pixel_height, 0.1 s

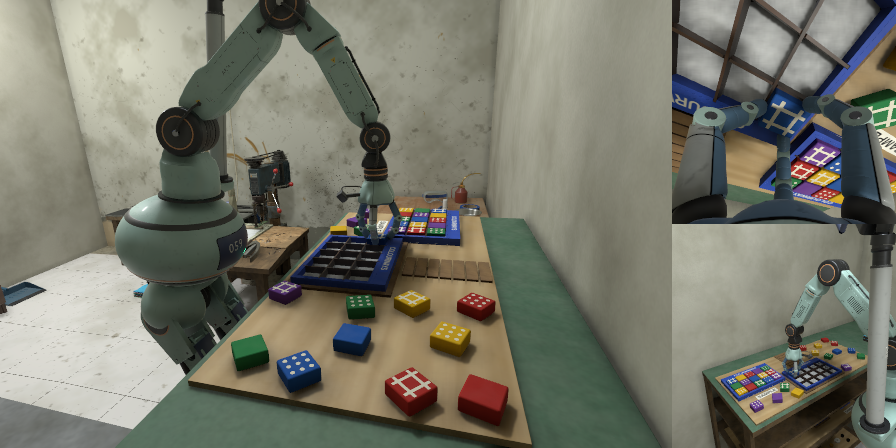R 93 320 932, 1 100 0, 28 -1 96, 48, tips 0 -30 145, 29 16 146, -29 16 146. Base. Camera 366, -1 29 96, 100 5 0

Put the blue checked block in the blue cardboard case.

R376236044500500500485t500511496i479492492m522492491 B500500500
